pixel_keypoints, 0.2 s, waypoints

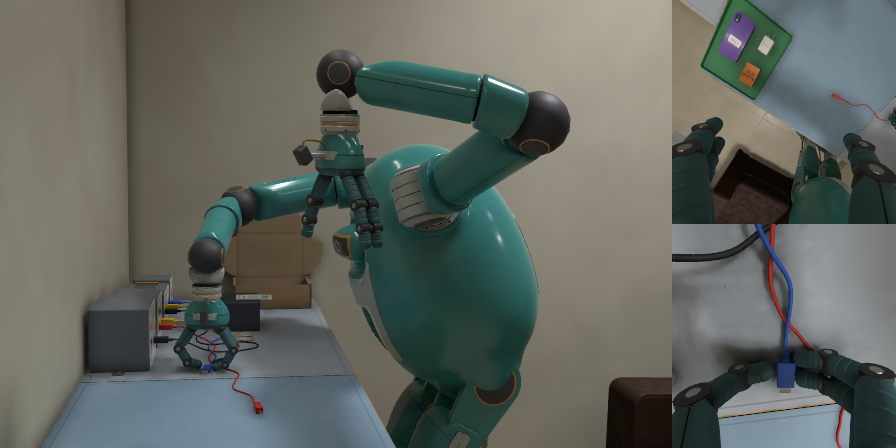R -264 298 1572, -1 99 11, 100 1 3, 20, tips 0 -19 129, 12 17 130, -12 18 131. L 3 14 1152, -2 99 11, -63 -9 77, 126, tips 0 75 145, 12 -74 147, -12 -74 147. Base. Camera 1224, 1 -99 -10

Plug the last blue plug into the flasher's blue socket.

R371633501362719501379719501t500504500i500497500m500497500 L502392500 B500500500
